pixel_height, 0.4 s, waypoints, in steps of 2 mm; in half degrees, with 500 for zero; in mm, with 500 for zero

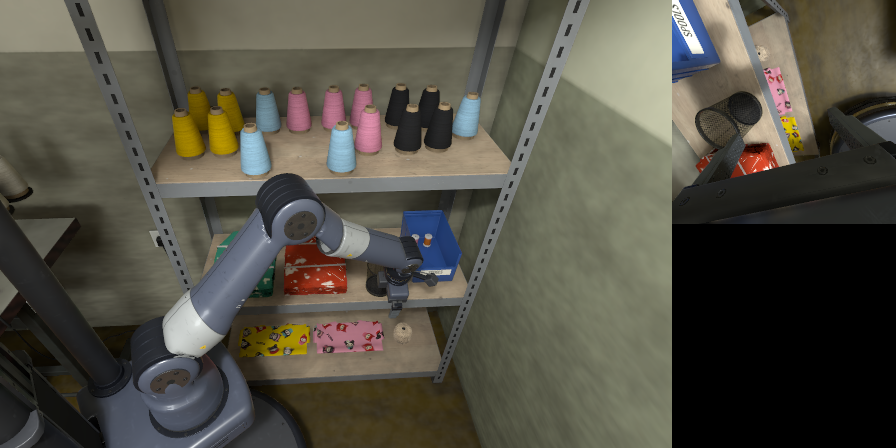R 153 804 656, -2 96 27, 5 28 -96, 110. Camera 1501, 0 64 77, 100 0 0

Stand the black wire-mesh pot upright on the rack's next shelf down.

done
